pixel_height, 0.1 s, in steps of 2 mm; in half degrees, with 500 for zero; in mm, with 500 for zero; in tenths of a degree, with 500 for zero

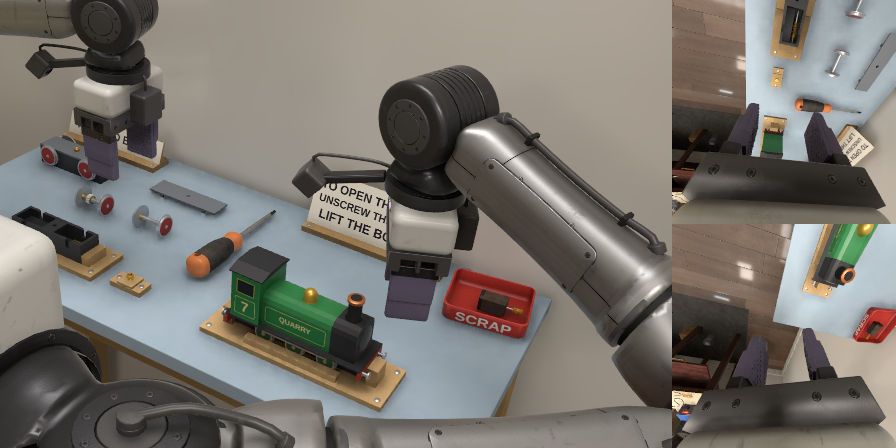R 108 440 597, 0 100 1, 5 -1 100, 45. L -208 468 854, 0 100 1, 46 0 89, 58. Base. Camera 1499, 5 53 84, 100 -10 0

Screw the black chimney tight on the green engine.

done
